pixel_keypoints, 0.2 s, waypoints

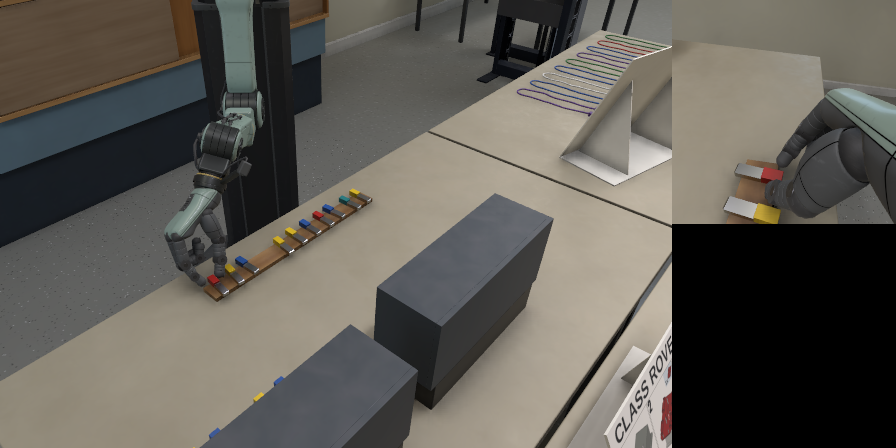R -247 96 1074, 30 93 20, -80 36 -48, 8, tips 20 37 149, 21 76 150, 8 52 89, -14 48 80. Base. Camera 754, 0 -80 -60

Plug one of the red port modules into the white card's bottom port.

R351488502378571500368577503t500505500i500497500m500500500r500500500 B500500500
